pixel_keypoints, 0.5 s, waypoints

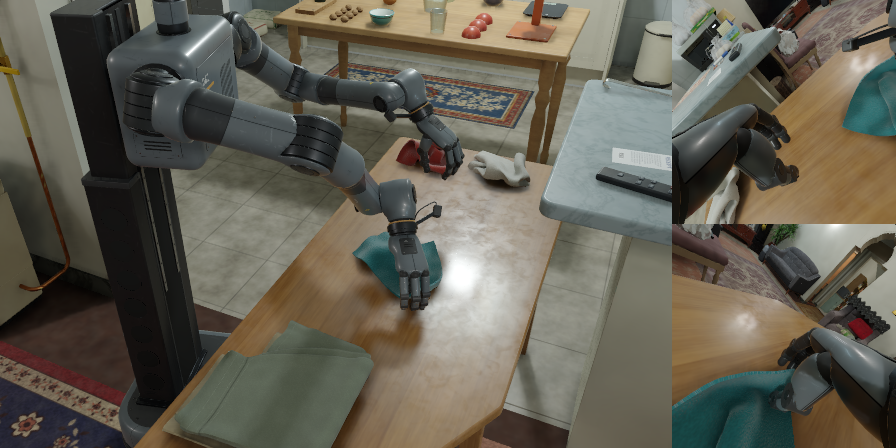R 171 157 1374, 2 89 46, 14 45 -88, 41, tips 17 18 123, 26 75 125, 6 76 125, -15 75 121. L 253 -135 1584, 2 83 56, -84 -29 45, 35, tips 17 -21 123, 26 -73 124, 6 -73 124, -15 -73 121. Base. Camera 1657, -1 -82 -57

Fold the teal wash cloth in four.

R578535500574598496580615506t501508499i500494499m500495499r500494500 L603353500590415499608422501t500500500i500500500m500500500r500501500 B500500500
